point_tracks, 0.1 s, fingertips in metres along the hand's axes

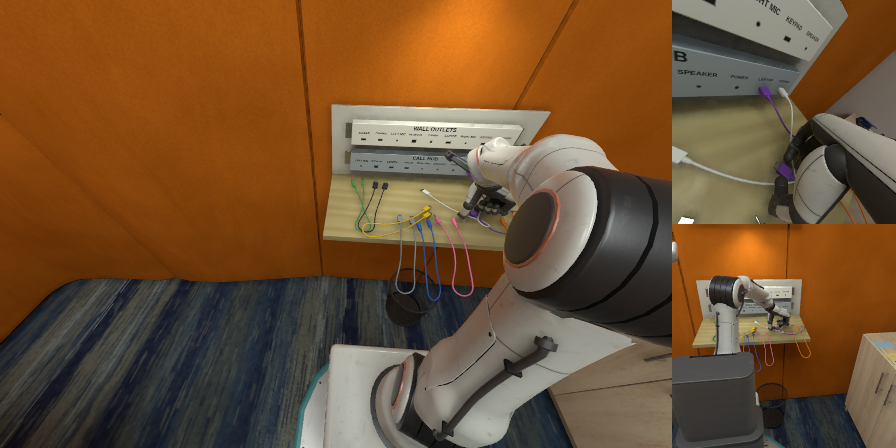R 454 -35 753, -2 65 76, 88 -35 31, 14, tips 24 42 155, 24 92 157, 9 62 105, -14 57 94, -30 56 84. Base. Camera 1419, 0 -67 -74
0: (489.5, 184.9, 0.662)
1: (466.5, 214.3, 0.748)
2: (473.6, 210.9, 0.759)
3 thumb: (0.024, 0.042, 0.155)
4 index: (0.024, 0.092, 0.157)
5 middle: (0.009, 0.062, 0.105)
6 ring: (-0.014, 0.057, 0.094)
7 little: (-0.030, 0.056, 0.084)
base: (0.000, 0.000, 0.000)

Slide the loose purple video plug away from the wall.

0: (488.6, 186.8, 0.666)
1: (465.8, 215.8, 0.752)
2: (472.9, 212.4, 0.763)
6 ring: (-0.015, 0.057, 0.093)
